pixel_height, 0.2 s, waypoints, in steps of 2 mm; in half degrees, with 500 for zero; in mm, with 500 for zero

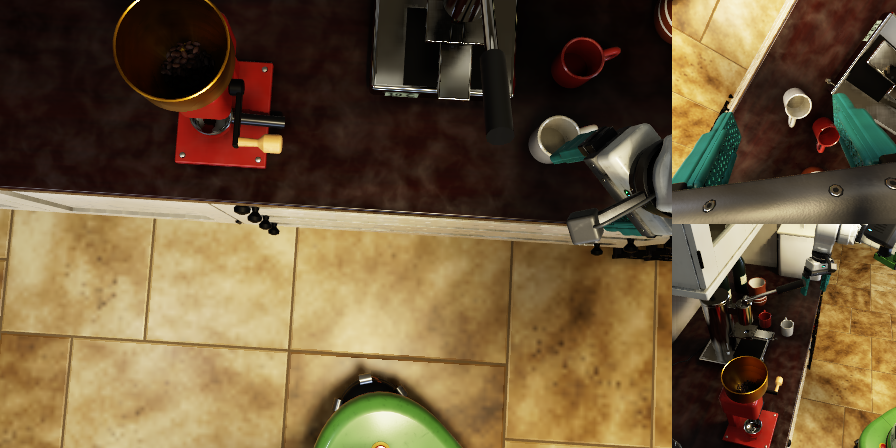R 271 703 97, -12 99 9, -63 -14 76, 83. Camera 1891, 0 100 8, 100 0 0

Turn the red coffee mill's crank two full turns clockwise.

R552170584511503516496
